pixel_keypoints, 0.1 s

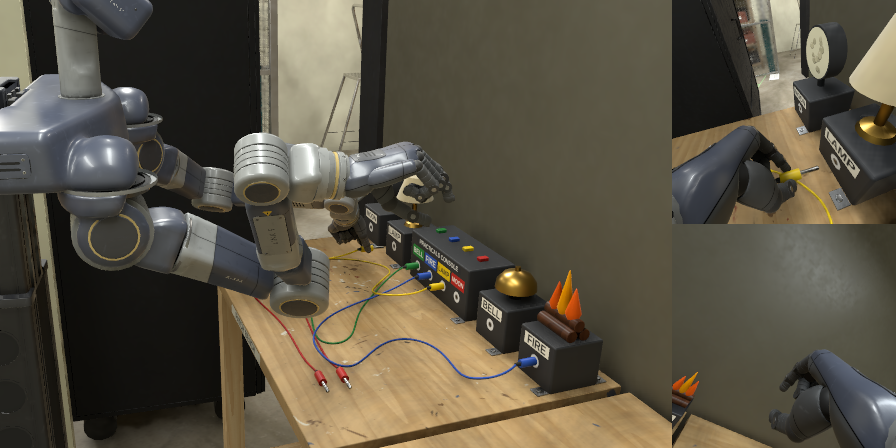R 129 -23 946, 69 62 37, 69 -71 -10, 15, tips 15 26 124, 15 68 125, 6 44 74, -10 40 66, -21 39 60. L 70 53 1748, 43 77 46, 37 31 -87, 3, tips 15 -34 124, 16 -59 126, 7 -45 64, -10 -43 57, -22 -41 52. Base. Camera 676, 2 -94 -33

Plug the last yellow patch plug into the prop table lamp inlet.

R535382500588484500605460500t500500500i500500500m500499500r500500500l500500500 L509475502531535504529532500t501490497i502510496m500500500r500500499l501500500 B500500500
